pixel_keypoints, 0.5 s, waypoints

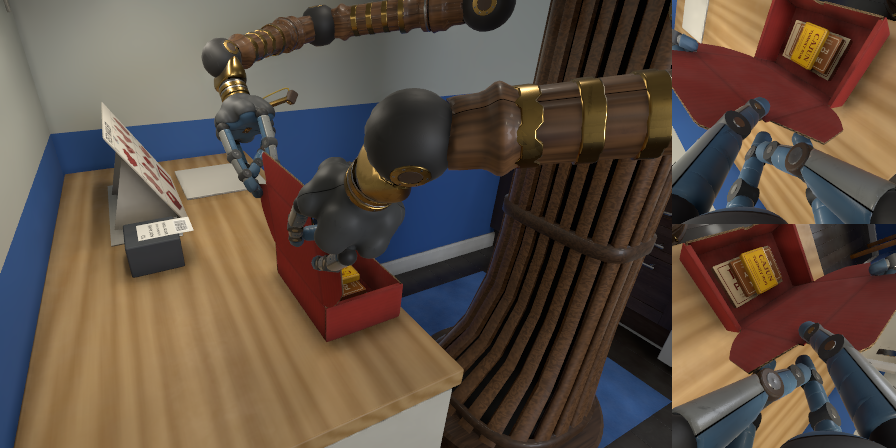R -141 -92 822, 36 91 -19, -69 12 -72, 0, tips 0 27 161, 32 5 189, -1 35 190, -32 4 189. L -16 21 610, -29 34 90, 96 13 26, 0, tips 0 -29 159, 32 -5 189, -1 -37 190, -32 -4 189. Base. Camera 1382, 1 -89 -46

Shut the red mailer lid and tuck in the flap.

R415355510438430504429434511t500502498i500500500m500497500r500500500 L521480512499520512487525508t500499499i501500500m500503499r500500500 B500500500
